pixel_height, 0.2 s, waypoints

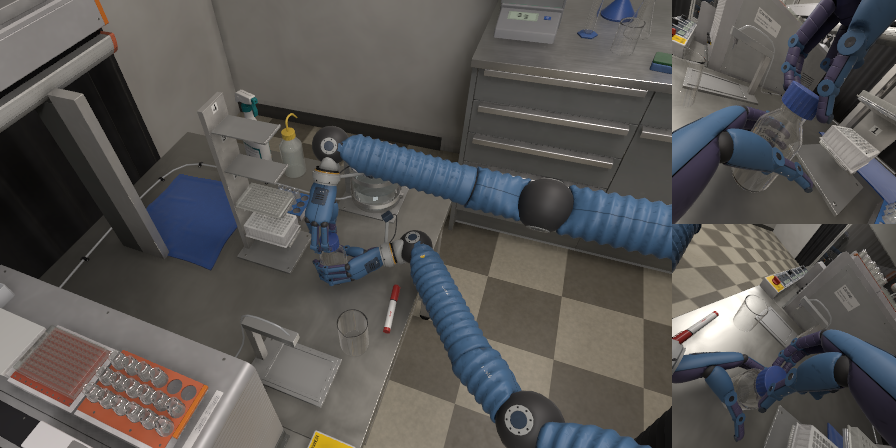R -84 864 744, 0 100 0, -37 0 -93, 44, tips 14 8 144, 25 67 142, 6 67 143, -10 36 58. L -100 958 776, -82 26 51, 53 0 85, 58, tips 15 -3 145, 22 -83 142, 6 -69 143, -10 -85 138. Camera 1016, -6 74 68, 100 8 0

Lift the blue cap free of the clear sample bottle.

R328233170500500500485t502535500i497481493m499479491r500499500 L326252057500500500484t500476502i499512500m500518494r500502500
